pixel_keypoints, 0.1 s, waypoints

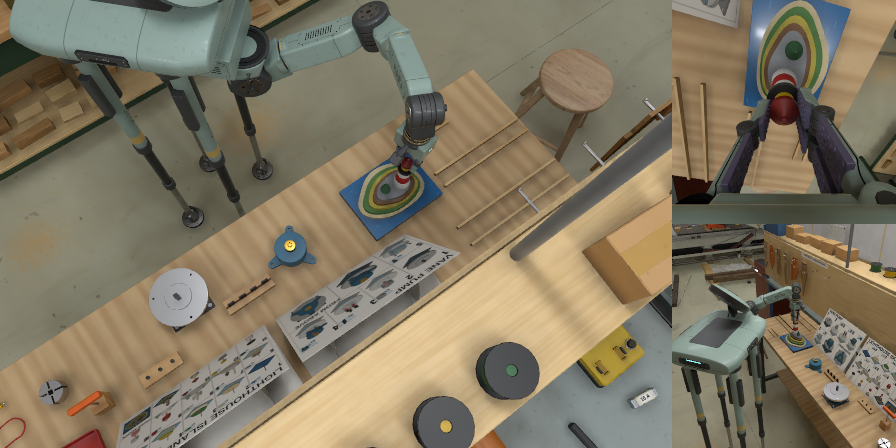R 179 -155 1328, -1 32 95, -75 -63 20, 28. Base. Camera 1412, 1 -32 -95

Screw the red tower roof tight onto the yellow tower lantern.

R578372500572416499568395501 B500500500
